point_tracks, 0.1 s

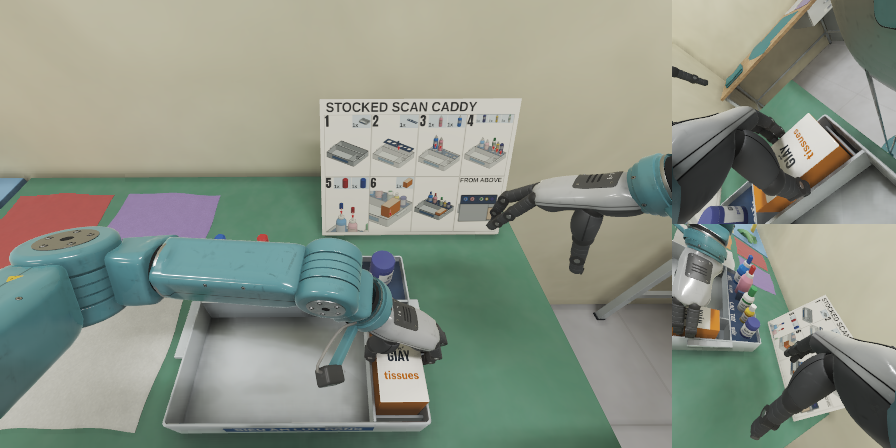R 286 26 448, 1 66 75, -71 -52 47, 96, tips 15 -12 123, 21 106 124, 4 106 126. L 98 198 470, 0 66 75, -100 0 -1, 63, tips 16 -4 124, 21 -82 125, 4 -82 125. Base. Head 0 49. Camera 578, 0 -66 -75
0: (581.7, 177.1, 0.358)
1: (575.7, 264.7, 0.421)
2: (494.4, 220.3, 0.475)
3: (0.015, -0.012, 0.123)
4: (0.021, 0.106, 0.124)
5: (0.004, 0.106, 0.126)
10: (415.0, 320.1, 0.380)
11: (372.0, 354.1, 0.470)
12: (426.7, 353.7, 0.470)
13: (0.016, -0.004, 0.124)
14: (0.021, -0.082, 0.125)
15: (0.004, -0.082, 0.125)
base: (0.000, 0.000, 0.000)
head: (-0.001, 0.851)

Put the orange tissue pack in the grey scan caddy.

4: (0.021, 0.106, 0.125)
5: (0.004, 0.107, 0.126)
10: (414.0, 322.2, 0.385)
11: (376.5, 355.4, 0.474)
12: (421.0, 355.0, 0.475)
13: (0.015, -0.013, 0.125)
14: (0.021, -0.076, 0.125)
15: (0.004, -0.079, 0.124)
head: (-0.003, 0.851)
